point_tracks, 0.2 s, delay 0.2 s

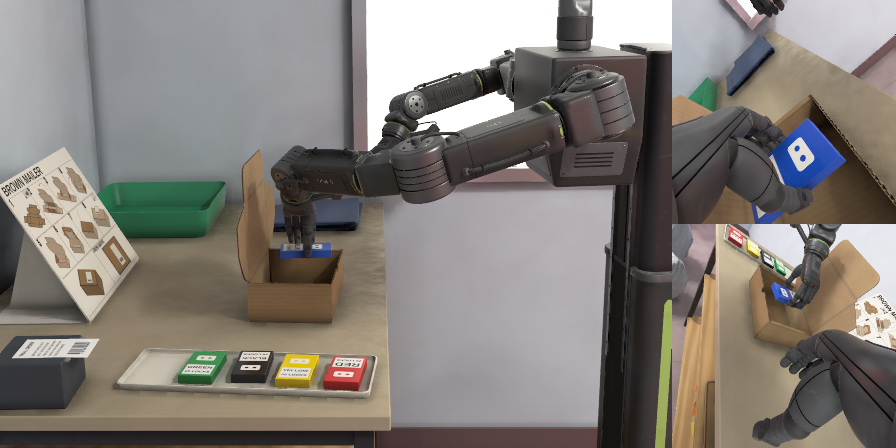R 107 -76 2146, -1 98 21, -66 15 -74, 62, tips 13 2 104, 17 76 106, 3 77 105, -11 77 102, -23 78 90. L -55 47 1906, 3 97 25, -3 25 -97, 50, tips 14 -9 105, 17 -71 105, 3 -71 105, -10 -70 102, -23 -68 92. Base. Camera 1425, -2 -97 -25
0: (384.5, 134.6, 2.120)
1: (394.5, 186.4, 2.176)
2: (371.5, 191.0, 2.116)
3: (0.013, 0.002, 0.104)
4: (0.017, 0.076, 0.106)
5: (0.003, 0.077, 0.105)
6: (-0.011, 0.077, 0.102)
7: (-0.023, 0.078, 0.090)
10: (305.1, 187.1, 1.876)
11: (306.1, 251.6, 1.872)
12: (308.1, 241.9, 1.940)
13: (0.014, -0.009, 0.105)
14: (0.017, -0.071, 0.105)
15: (0.003, -0.071, 0.105)
16: (-0.010, -0.070, 0.102)
17: (-0.023, -0.068, 0.092)
base: (0.000, 0.000, 0.000)

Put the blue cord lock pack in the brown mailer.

0: (384.5, 134.6, 2.120)
1: (394.5, 186.4, 2.175)
2: (371.5, 190.9, 2.115)
3: (0.012, 0.002, 0.104)
10: (304.8, 189.2, 1.896)
11: (305.3, 252.1, 1.899)
12: (307.6, 244.4, 1.952)
13: (0.013, -0.023, 0.103)
14: (0.017, -0.064, 0.105)
15: (0.003, -0.065, 0.105)
16: (-0.010, -0.068, 0.102)
